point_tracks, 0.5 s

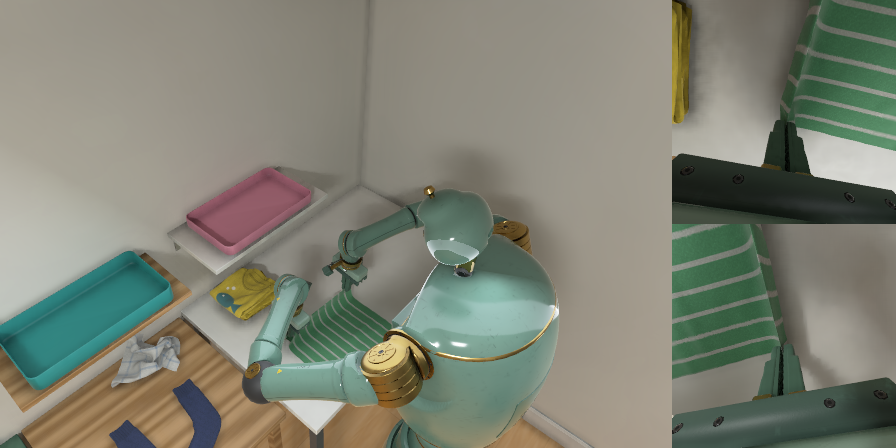R 34 201 1659, -8 69 72, -72 -54 43, 2. L -137 318 1526, -8 68 72, 72 54 -43, 2. Base. Camera 2106, 1 -74 -67
0: (349.3, 261.7, 1.573)
1: (348.0, 287.5, 1.654)
2: (342.9, 283.4, 1.664)
10: (289.6, 307.5, 1.439)
11: (291.4, 332.8, 1.522)
12: (286.3, 328.1, 1.531)
base: (0.000, 0.000, 0.000)

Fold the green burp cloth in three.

0: (356.8, 264.7, 1.553)
1: (353.1, 289.1, 1.638)
2: (348.5, 285.1, 1.646)
10: (297.0, 311.8, 1.419)
11: (296.1, 335.2, 1.506)
12: (291.4, 330.7, 1.513)
